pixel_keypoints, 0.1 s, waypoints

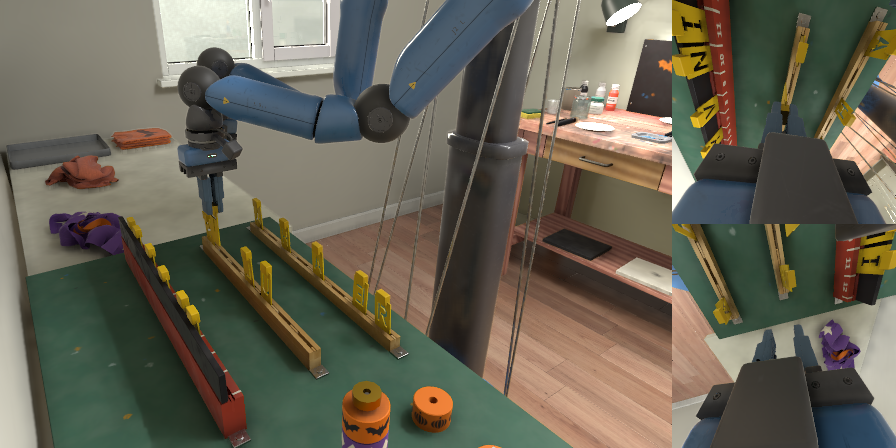R -277 -111 1053, -15 93 33, -82 7 -57, 29. L -240 -35 938, -1 91 42, 83 -23 51, 11. Base. Camera 515, 1 -91 -42

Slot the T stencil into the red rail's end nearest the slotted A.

R414352522422431524401433526 L361387393375484397364488402 B500500500
